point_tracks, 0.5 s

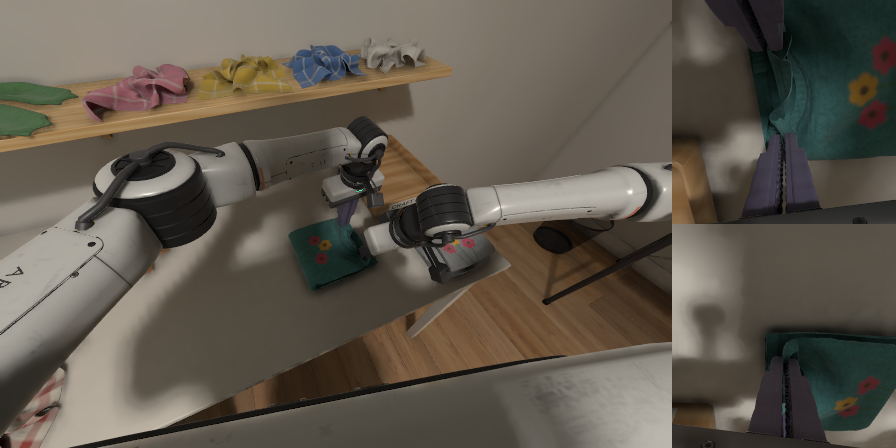R 74 65 542, -28 32 91, -91 22 -36, 4. L 20 -10 606, -12 52 85, -88 35 -33, 4. Base. Head -9 51. Camera 1278, 0 -63 -78
0: (390.6, 236.8, 0.433)
1: (369.9, 248.4, 0.547)
2: (361.2, 251.0, 0.538)
10: (350.3, 190.9, 0.505)
11: (338.6, 220.9, 0.602)
12: (346.4, 217.8, 0.610)
base: (0.000, 0.000, 0.000)
head: (-0.154, 0.887)

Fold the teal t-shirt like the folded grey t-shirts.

0: (393.4, 235.5, 0.435)
1: (377.2, 245.9, 0.553)
2: (360.6, 250.8, 0.537)
10: (352.0, 190.9, 0.507)
11: (338.2, 221.4, 0.604)
12: (352.9, 215.3, 0.617)
